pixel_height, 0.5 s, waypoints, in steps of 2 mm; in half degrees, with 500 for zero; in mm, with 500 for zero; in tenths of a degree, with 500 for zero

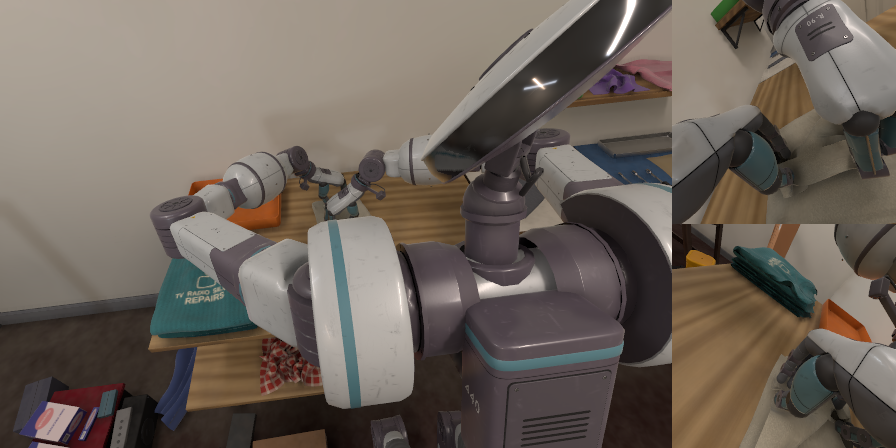R -28 852 837, 4 100 1, -99 4 -14, 14, tips 21 40 153, 30 75 155, 6 75 154. L -58 849 965, 5 100 3, -91 6 -40, 18, tips 22 -39 153, 30 -77 155, 6 -77 155. Base. Camera 1660, -5 71 71, 100 6 0

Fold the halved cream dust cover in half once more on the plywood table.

R341226404500500500486t500509500i500488500m500491500 L332202405500500500482t500490500i500512500m500510500 B500500500
